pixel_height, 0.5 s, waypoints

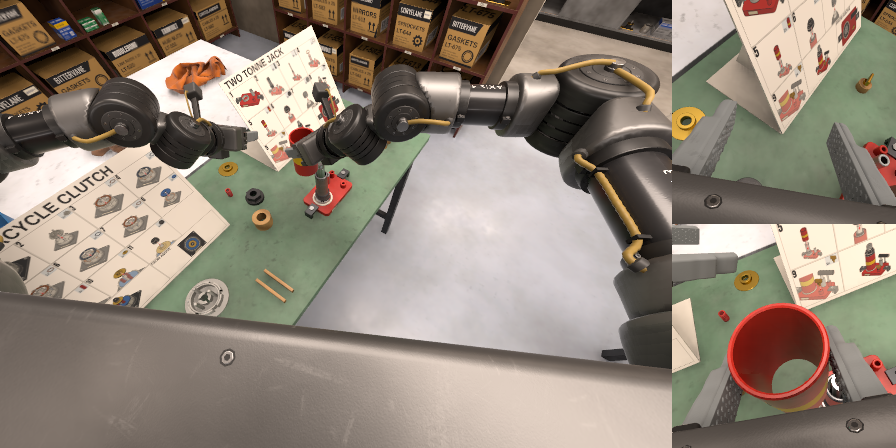R -78 410 452, -55 61 57, 72 0 69, 58. L -243 430 515, 13 59 80, 99 0 -16, 71. Base. Camera 670, 0 86 51, 100 0 0

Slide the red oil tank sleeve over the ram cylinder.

R318158182500518500490 L238133240 B500500500
